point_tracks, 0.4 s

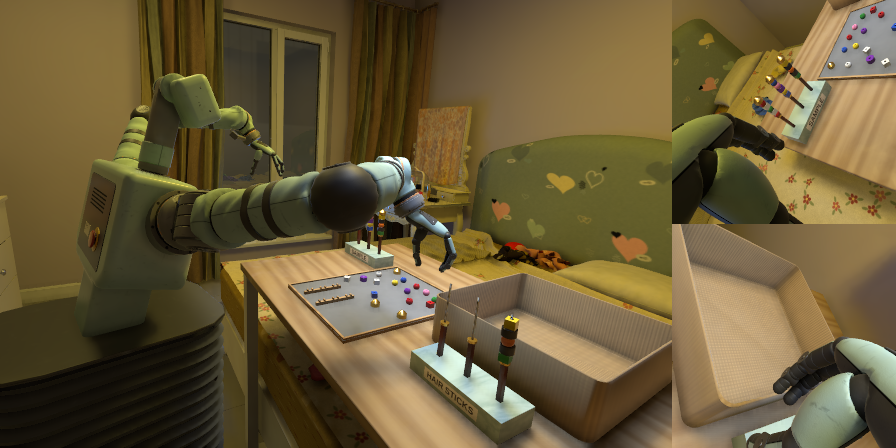R 198 82 749, -5 97 22, 91 13 -39, 37, tips 13 15 105, 17 64 105, 3 64 105. L -244 -179 1258, -5 97 23, -100 -4 -5, 81, tips 13 10 103, 18 -89 104, 3 -90 105. Base. Camera 1209, 5 -97 -23
0: (435.9, 205.8, 0.723)
1: (416.1, 259.9, 0.760)
2: (443.6, 264.6, 0.738)
3: (0.013, 0.015, 0.105)
4: (0.017, 0.064, 0.105)
5: (0.003, 0.064, 0.105)
10: (265.5, 136.9, 1.230)
11: (251.0, 171.4, 1.255)
12: (279.9, 172.6, 1.260)
13: (0.013, 0.010, 0.103)
14: (0.018, -0.089, 0.104)
15: (0.003, -0.090, 0.105)
base: (0.000, 0.000, 0.000)

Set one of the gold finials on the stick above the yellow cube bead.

0: (414.5, 234.9, 0.803)
1: (397.9, 285.1, 0.826)
2: (421.2, 284.5, 0.835)
10: (265.5, 136.9, 1.229)
11: (251.0, 171.3, 1.255)
12: (279.9, 172.6, 1.260)
